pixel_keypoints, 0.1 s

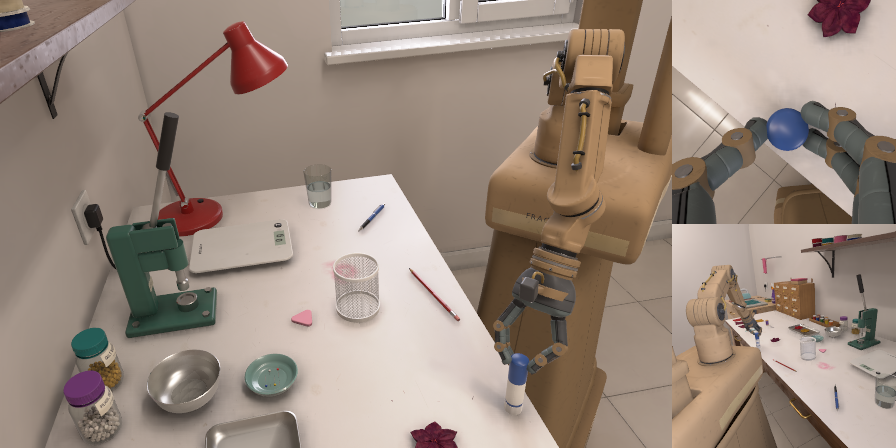R 254 185 701, -28 96 9, -78 -28 56, 18, tips 0 -15 122, 10 17 123, -10 17 123. Camera 631, -6 -86 -51

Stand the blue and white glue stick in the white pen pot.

R712553485690683493673672482t500509497i500493498m500493498
